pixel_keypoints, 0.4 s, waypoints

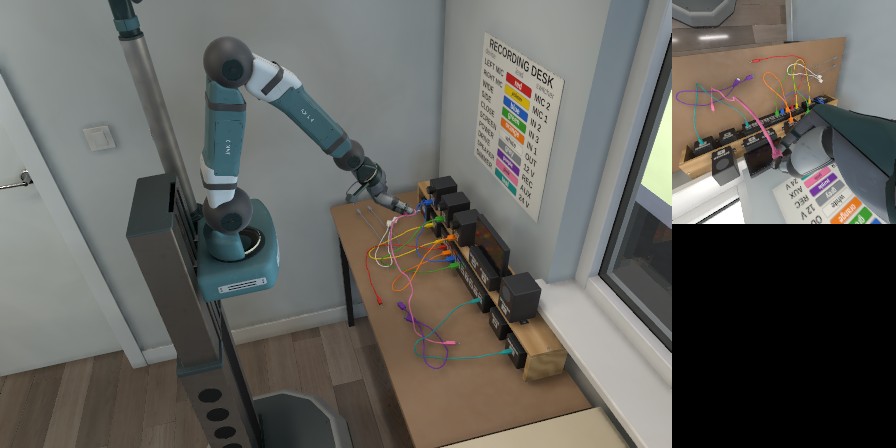R 187 -31 1321, 84 54 2, -8 9 99, 1, tips 10 35 124, 17 56 126, 6 46 62. Base. Camera 1219, -9 -79 -60

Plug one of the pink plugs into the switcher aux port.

R523365436565402441563404436t503510497i501490497m500500500 B500500500
